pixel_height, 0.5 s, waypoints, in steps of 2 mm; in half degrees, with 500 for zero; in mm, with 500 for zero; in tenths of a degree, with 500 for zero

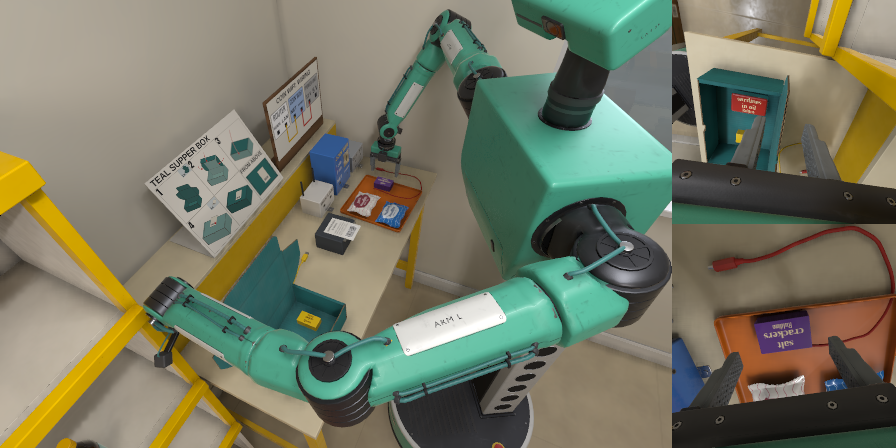R 137 991 1221, -2 100 1, 90 2 -44, 92. L -335 796 401, 5 99 12, -90 0 44, 40. Base. Camera 1931, -5 73 68, 100 6 0

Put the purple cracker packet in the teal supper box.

R383181438500501500500 L211339567 B500500500
